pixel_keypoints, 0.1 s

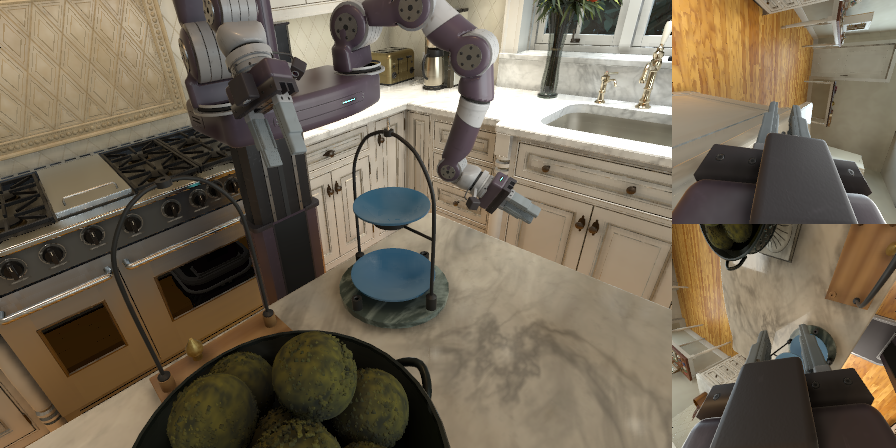R -77 -105 586, 35 94 2, -76 27 59, 42. L 478 -24 974, 81 55 -21, 14 -52 -84, 18. Base. Camera 587, -10 -85 -51

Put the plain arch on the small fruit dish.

R412257448454371465425391467 L649445500697478500688490500 B500500500
